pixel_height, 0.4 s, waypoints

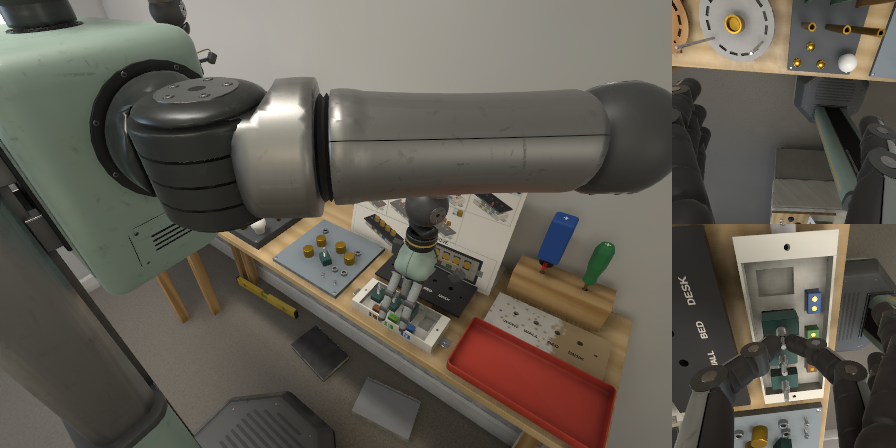R 130 594 494, -5 100 -7, -63 -8 -77, 1, tips 0 -11 144, 23 77 145, 0 8 146, -23 82 144. L -386 304 914, 0 100 0, 77 0 -64, 126, tips 0 76 145, 23 -74 147, 0 -74 147, -23 -74 147. Base. Camera 654, -4 61 79, 100 6 0

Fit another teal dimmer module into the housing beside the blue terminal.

R411299050500500500499t500508497i500501500m500488494r500500500 L198111350 B500501500
